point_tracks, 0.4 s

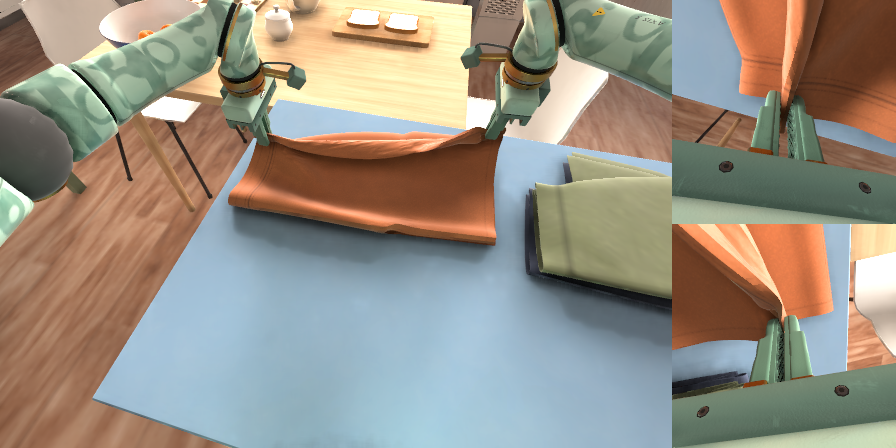R 298 -178 607, 5 44 90, 20 -89 42, 3. L -140 -172 624, 4 44 90, -26 87 -42, 9. Base. Head 0 55. Camera 474, 0 -57 -82
0: (521.6, 75.6, 0.500)
1: (491.8, 134.0, 0.602)
2: (491.7, 124.6, 0.612)
10: (245.4, 83.8, 0.516)
11: (260.9, 140.5, 0.618)
12: (266.0, 129.4, 0.630)
base: (0.000, 0.000, 0.000)
head: (0.000, 0.961)

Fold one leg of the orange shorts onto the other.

0: (515.3, 79.5, 0.523)
1: (488.0, 135.9, 0.625)
2: (487.8, 128.3, 0.634)
10: (250.2, 85.4, 0.532)
11: (263.4, 141.7, 0.632)
12: (268.1, 131.9, 0.644)
